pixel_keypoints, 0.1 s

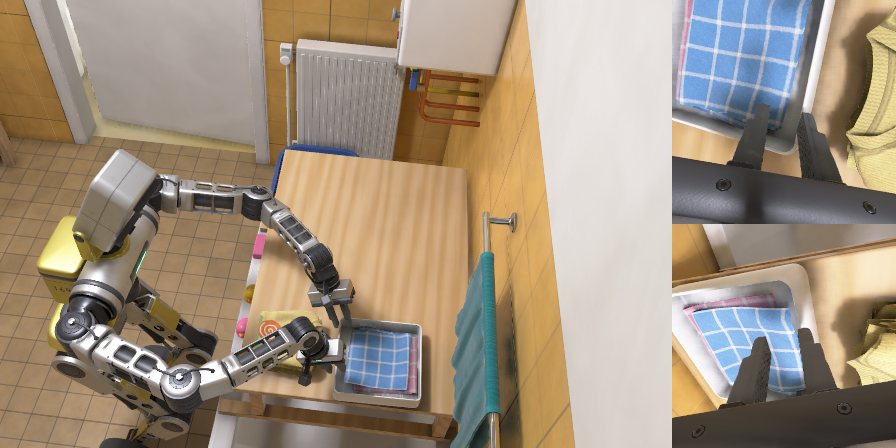R 0 364 1717, 36 54 76, -93 14 34, 26. L 17 260 1805, 30 84 46, -93 14 34, 26. Base. Camera 2484, 4 -62 -78

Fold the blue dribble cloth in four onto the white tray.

R482690507507716508489718507 L492596505496649506512648506 B500500500
